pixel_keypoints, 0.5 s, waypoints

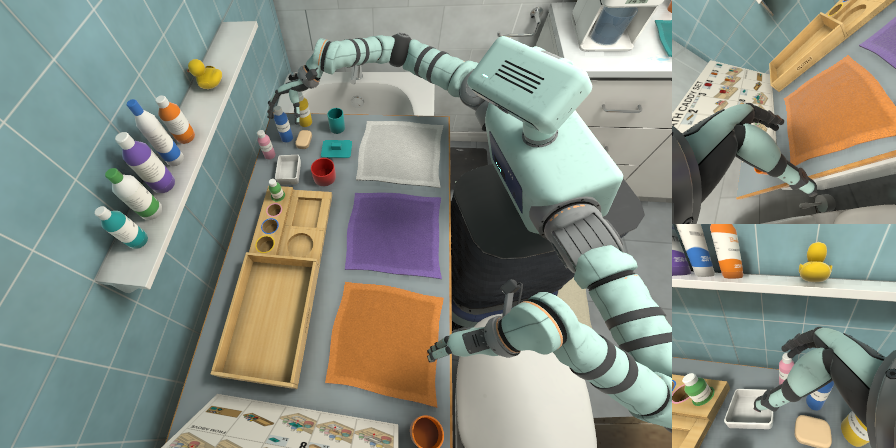R -149 -305 1018, -17 92 35, -92 -28 27, 72, tips 13 -3 105, 18 82 105, 4 81 106. L 236 244 698, 11 49 87, 98 -21 -1, 81, tips 13 10 103, 18 -89 104, 3 -89 105. Base. Camera 1693, -11 -49 -86

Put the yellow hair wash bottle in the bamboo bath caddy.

R468216589476283587450276584t500500500i500500500m500500500 L631664500643676500594692500 B500500500
